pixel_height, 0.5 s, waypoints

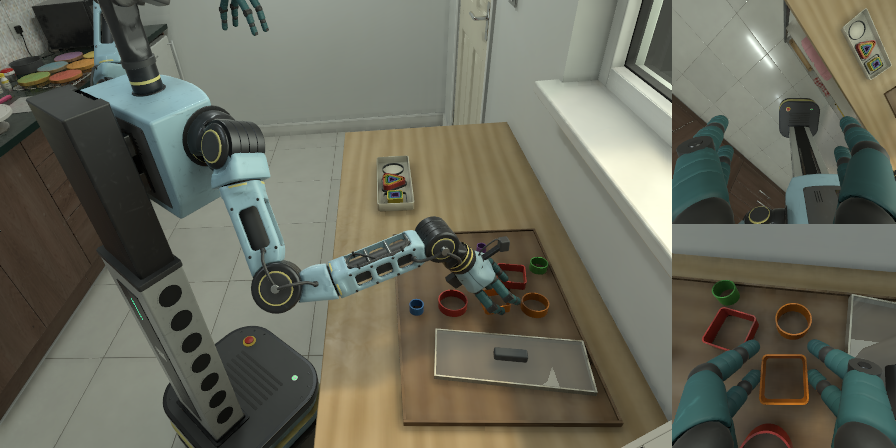R 272 723 668, 64 77 5, 8 0 -100, 49, tips 19 -33 132, 19 32 131, -19 33 131, -19 -33 131. L -281 298 1313, 0 100 0, 73 0 -68, 112, tips 19 66 131, 19 -66 131, -19 -66 131, -19 66 131. Base. Camera 775, -6 60 79, 99 10 0

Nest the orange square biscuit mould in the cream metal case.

R471246093500467500499t500500500i500500500m500497500r500503499 L243025477500500500500 B500500500
